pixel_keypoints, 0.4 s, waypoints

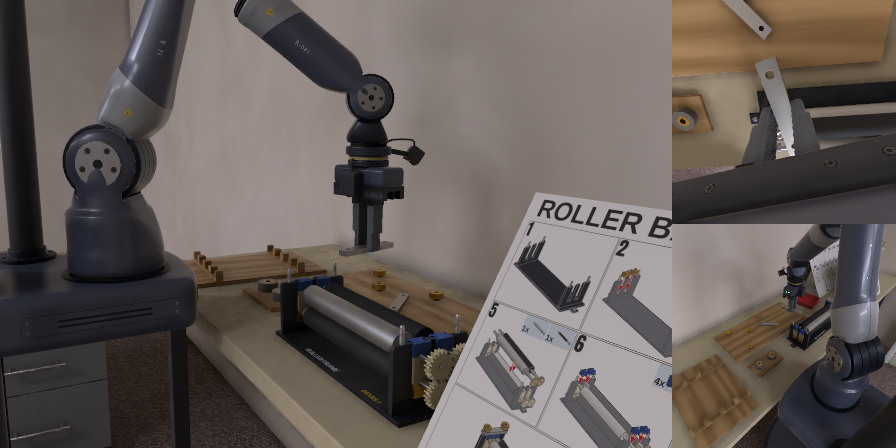R 49 29 959, -1 99 17, 66 13 -74, 17. Base. Camera 337, 0 -99 -17

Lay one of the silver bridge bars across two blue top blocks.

R483418489479529488487535491 B500500500
